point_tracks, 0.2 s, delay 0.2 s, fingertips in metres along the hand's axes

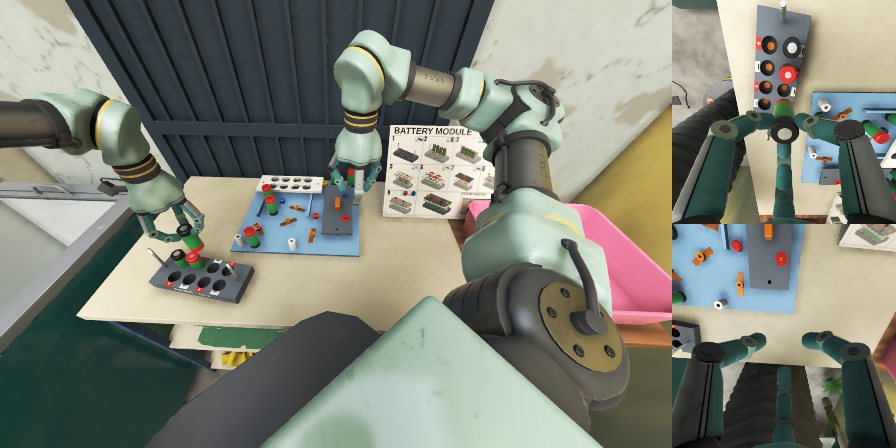R 43 -78 521, -1 68 73, 88 35 -32, 47, tips 0 -31 146, 27 16 146, -27 16 146. L -342 14 507, 0 68 73, -47 -65 60, 26, tips 0 22 145, 18 -10 145, -18 -10 145. Base. Head -37 47. Camera 1393, 0 -68 -73
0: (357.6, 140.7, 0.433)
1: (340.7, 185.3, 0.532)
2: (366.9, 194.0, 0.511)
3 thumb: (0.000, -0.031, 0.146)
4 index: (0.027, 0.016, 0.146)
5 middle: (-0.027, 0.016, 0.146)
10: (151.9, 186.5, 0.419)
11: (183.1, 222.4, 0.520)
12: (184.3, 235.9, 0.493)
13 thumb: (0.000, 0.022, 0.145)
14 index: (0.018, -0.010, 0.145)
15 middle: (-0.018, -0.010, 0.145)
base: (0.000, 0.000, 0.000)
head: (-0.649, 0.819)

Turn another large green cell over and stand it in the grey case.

0: (357.7, 140.6, 0.433)
1: (340.7, 185.3, 0.532)
2: (367.0, 194.0, 0.511)
3 thumb: (0.000, -0.032, 0.146)
4 index: (0.028, 0.016, 0.146)
10: (157.5, 194.8, 0.432)
11: (187.2, 230.1, 0.529)
12: (188.2, 239.1, 0.511)
13 thumb: (0.000, 0.006, 0.138)
14 index: (0.000, 0.003, 0.135)
15 middle: (-0.001, 0.002, 0.135)
head: (-0.647, 0.818)
